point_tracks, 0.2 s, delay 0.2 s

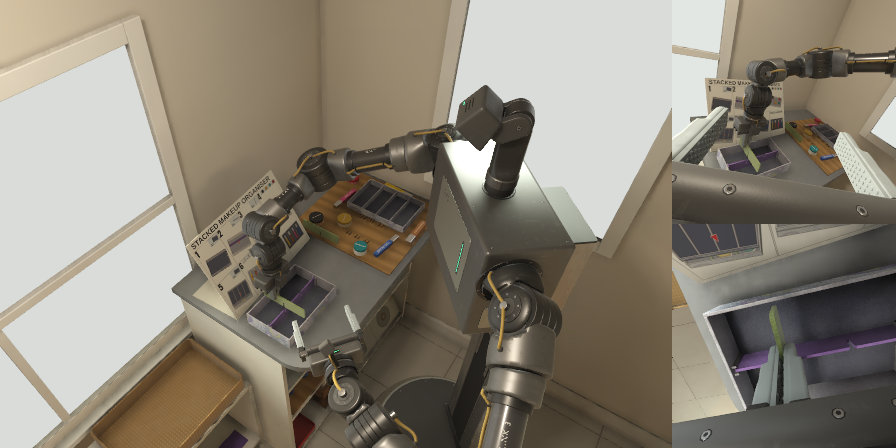R -191 219 1605, 0 71 70, 56 -58 59, 3. L -30 212 1144, -29 -62 73, 95 -27 15, 110. Base. Camera 1381, 0 -71 -70
0: (270.4, 268.4, 1.521)
1: (271.3, 295.9, 1.599)
2: (275.9, 291.0, 1.612)
10: (337.4, 362.8, 1.057)
11: (349.3, 310.0, 1.154)
12: (293.2, 327.2, 1.134)
base: (0.000, 0.000, 0.000)

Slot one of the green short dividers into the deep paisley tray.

0: (270.1, 270.2, 1.529)
1: (271.6, 297.2, 1.607)
2: (275.7, 292.9, 1.619)
10: (337.3, 363.1, 1.057)
11: (349.2, 310.2, 1.154)
12: (293.1, 327.4, 1.134)
